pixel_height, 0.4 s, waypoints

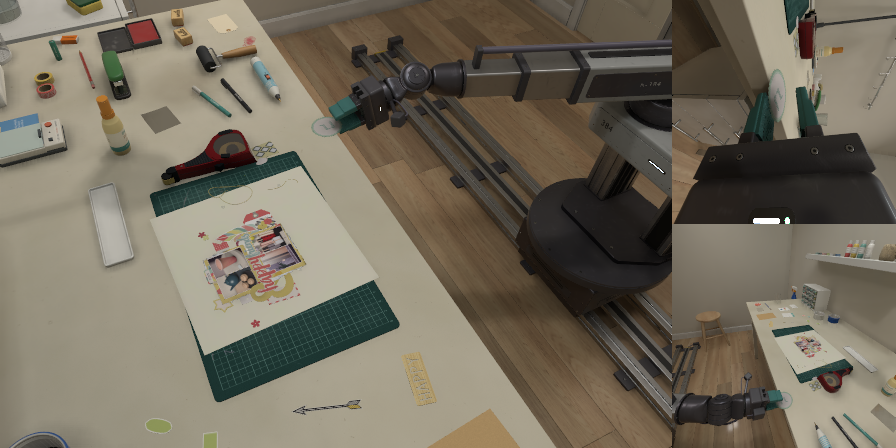R 8 734 921, -88 25 -40, -22 -97 -11, 30. Base. Camera 749, 0 76 65, 100 0 0

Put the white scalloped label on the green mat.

R338117016499500500470
